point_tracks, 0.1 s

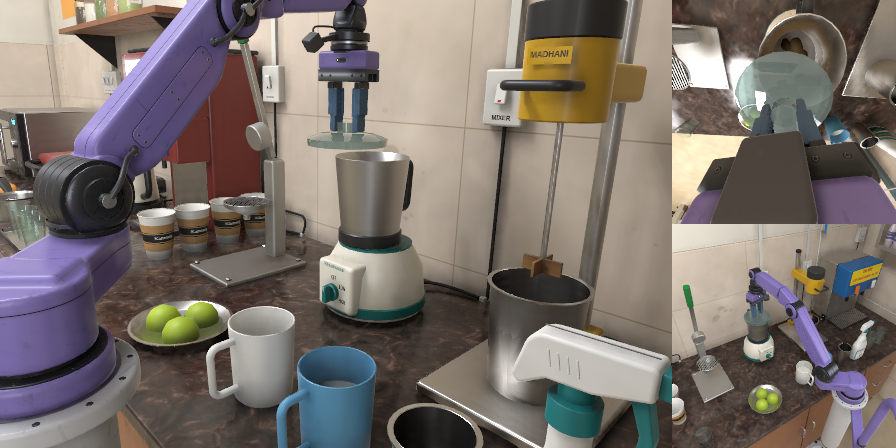R 20 -176 881, -2 96 27, 84 16 -51, 35. Camera 1236, 1 -96 -27
0: (348.0, 52.1, 0.849)
1: (333.4, 122.8, 0.895)
2: (359.8, 124.4, 0.867)

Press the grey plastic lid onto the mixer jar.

0: (365.7, 53.8, 0.857)
1: (352.8, 123.9, 0.901)
2: (374.6, 125.3, 0.878)
